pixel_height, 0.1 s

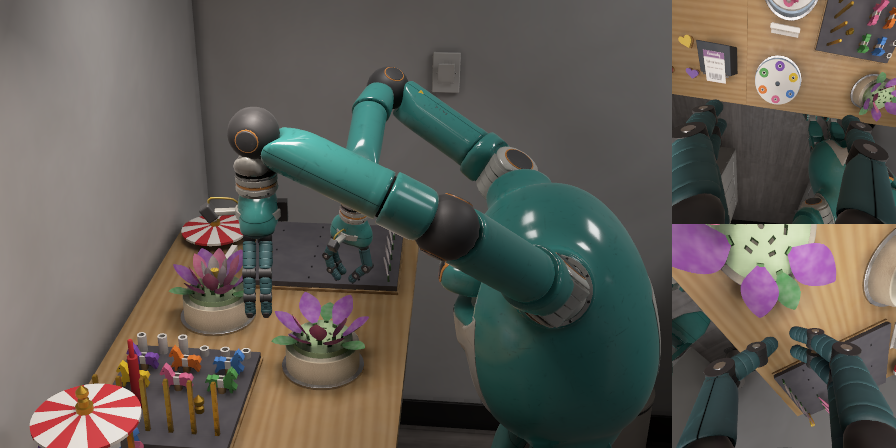R 5 990 1746, -11 98 16, -86 -17 47, 12, tips 0 -15 145, 12 14 147, -12 14 146. L -121 707 1228, 0 100 -1, 2 1 100, 126, tips 0 75 145, 12 -74 147, -12 -74 147. Base. Camera 1148, -1 45 89, 100 2 0

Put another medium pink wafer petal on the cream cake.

R346259155497493490501t500501500i500500500m500500500 L262281440 B500500500
